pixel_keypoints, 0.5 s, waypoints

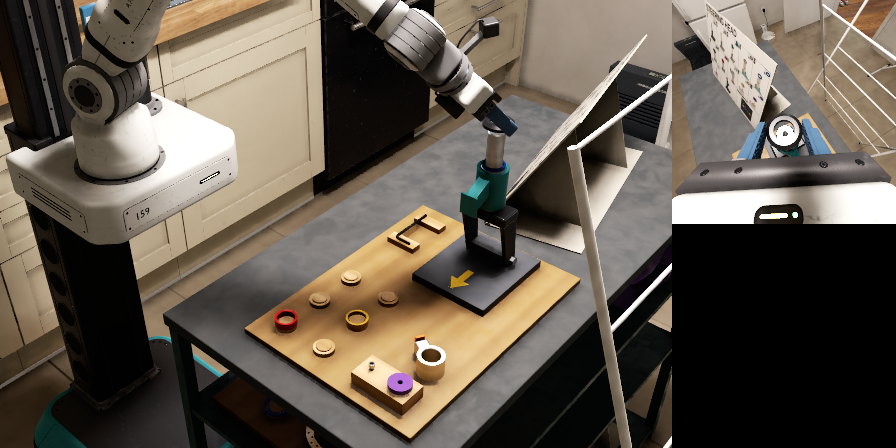R 257 -166 1353, 65 42 63, 38 53 -76, 50. Base. Camera 969, -2 -81 -58

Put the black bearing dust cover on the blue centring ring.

R616299508649345505668370511
